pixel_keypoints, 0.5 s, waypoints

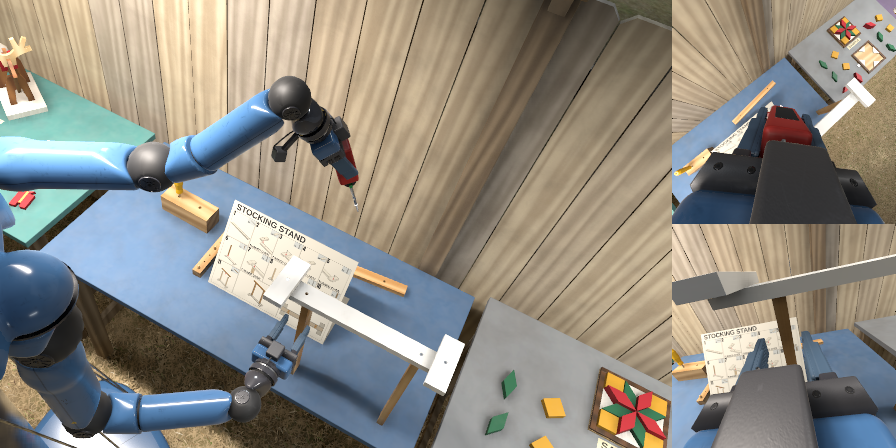R -99 248 1338, 46 -65 61, 88 44 -18, 49. L 22 -127 1133, 46 41 79, 21 81 -54, 46. Base. Camera 1544, 15 -62 -77

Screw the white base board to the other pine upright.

R432710500 L476446500492517500490485499 B500500500
